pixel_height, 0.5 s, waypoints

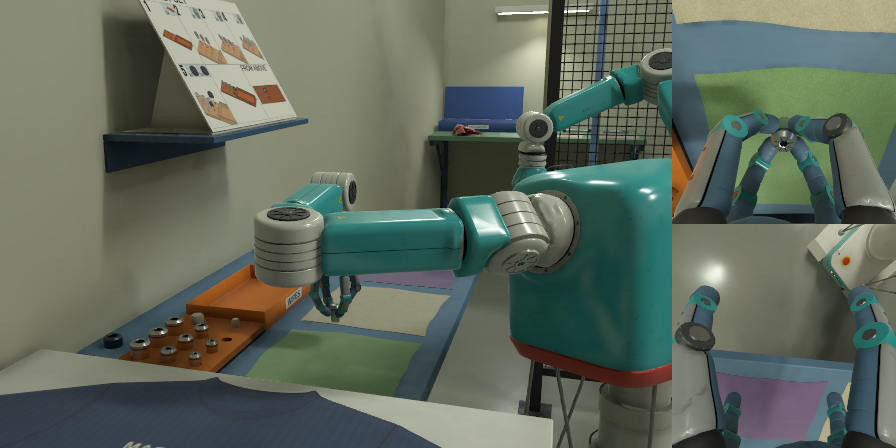R 440 345 1560, 0 100 0, -83 0 -56, 126, tips 0 -73 123, 72 0 123, 0 72 123, -72 0 123. L -5 422 1192, 1 100 0, 89 -1 46, 16, tips 0 14 122, 14 0 122, 0 -15 122, -15 0 123. Base. Camera 488, 0 22 98, 100 1 0

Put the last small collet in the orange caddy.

R528220142500500500500 L284311066500500500485t500495498i494501497m500507497r507501497 B500500500
